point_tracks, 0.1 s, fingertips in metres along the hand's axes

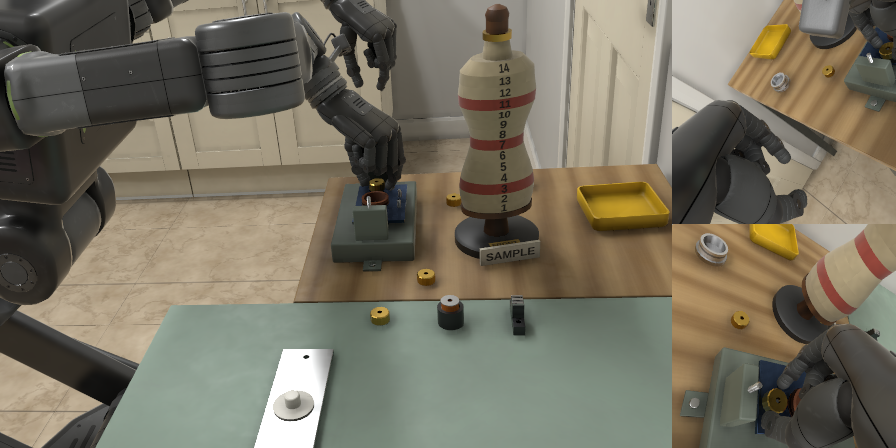R 60 -65 1059, 10 87 49, 87 15 -46, 13, tips 16 27 124, 15 67 126, 7 43 71, -10 40 62, -21 39 56. L 56 -236 1206, 10 87 48, -80 -22 57, 16, tips 15 -25 124, 15 -68 125, 7 -44 74, -10 -40 66, -22 -39 59. Base. Camera 518, -10 -87 -48
0: (369.4, 99.6, 1.001)
1: (365.9, 176.8, 1.066)
2: (386.3, 179.7, 1.051)
3 thumb: (0.016, 0.027, 0.124)
4 index: (0.015, 0.067, 0.126)
5 middle: (0.007, 0.043, 0.071)
6 ring: (-0.010, 0.040, 0.062)
7 little: (-0.021, 0.039, 0.056)
10: (362.7, 6.2, 1.148)
11: (359.8, 78.8, 1.216)
12: (377.7, 81.1, 1.195)
13 thumb: (0.015, -0.025, 0.124)
14 index: (0.015, -0.068, 0.125)
15 middle: (0.007, -0.044, 0.074)
16 ring: (-0.010, -0.040, 0.066)
17 little: (-0.022, -0.039, 0.059)
base: (0.000, 0.000, 0.000)

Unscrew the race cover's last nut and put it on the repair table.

0: (369.5, 99.7, 1.001)
1: (369.7, 175.8, 1.069)
2: (381.7, 181.6, 1.048)
3 thumb: (0.015, 0.031, 0.124)
4 index: (0.015, 0.062, 0.126)
5 middle: (0.006, 0.043, 0.074)
6 ring: (-0.010, 0.040, 0.066)
7 little: (-0.021, 0.039, 0.059)
10: (362.6, 6.3, 1.148)
11: (359.8, 78.9, 1.215)
12: (377.6, 81.2, 1.195)
16 ring: (-0.010, -0.040, 0.065)
17 little: (-0.021, -0.039, 0.059)
